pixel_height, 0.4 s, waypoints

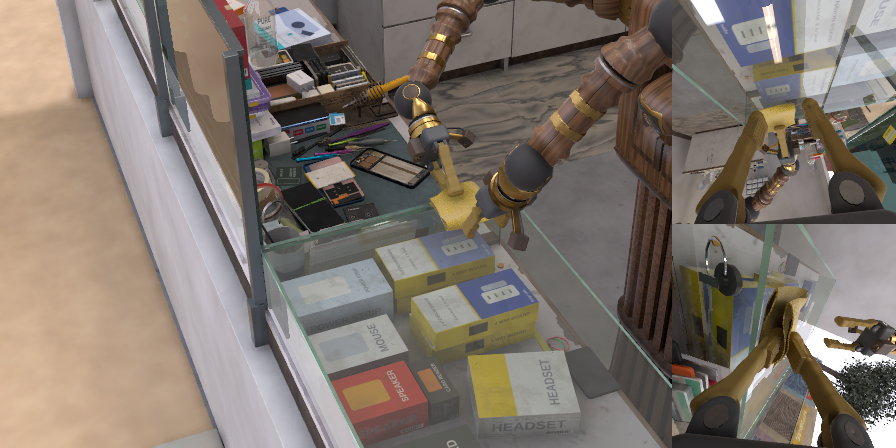R 157 1201 1656, 30 43 -85, 14 -90 -40, 2. L 194 1136 1477, -23 85 48, -90 0 -43, 45. Camera 1365, -3 61 79, 100 5 0

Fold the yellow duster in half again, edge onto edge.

R451189166496500498515 L485221230
